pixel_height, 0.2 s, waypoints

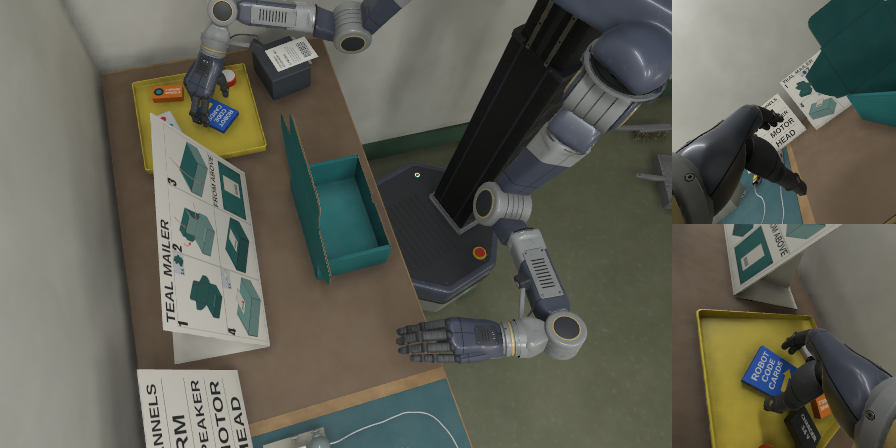R -237 1016 790, 0 100 0, -46 0 -89, 84, tips 15 -3 124, 24 96 125, 6 96 125, -10 40 66, -21 39 59. L 219 918 205, -64 76 -1, 76 64 2, 96, tips 15 12 123, 21 -106 124, 4 -106 125, -13 -107 122, -28 -104 102. Base. Camera 1058, 6 90 43, 100 -6 0

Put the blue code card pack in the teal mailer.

R214111024500502501501t500500500i500500500m500501500r500500499l500500500 L423338140500499499500 B500500500
